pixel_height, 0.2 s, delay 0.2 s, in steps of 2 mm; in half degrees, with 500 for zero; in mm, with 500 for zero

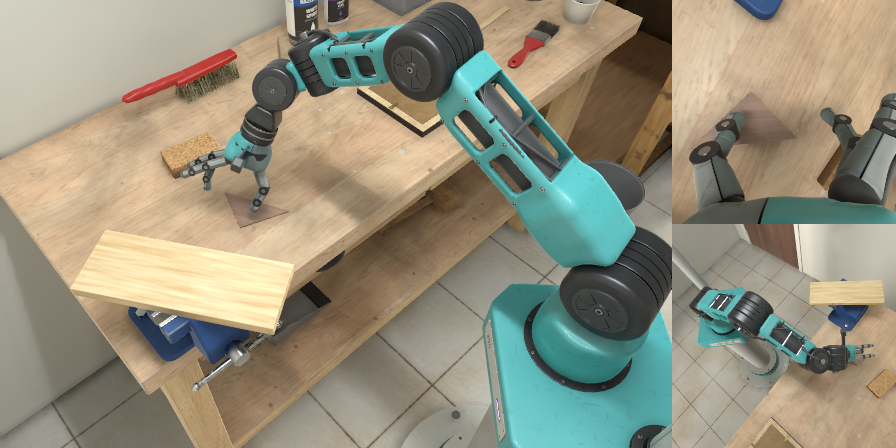R -189 783 704, -43 86 -28, -90 -37 24, 75, tips 0 -47 122, 19 86 109, 0 43 124, -19 86 108. Camera 1721, 0 78 63, 100 0 0

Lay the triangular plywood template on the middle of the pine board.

R234194468525454495496t500502499i500500499m500501499r500500501
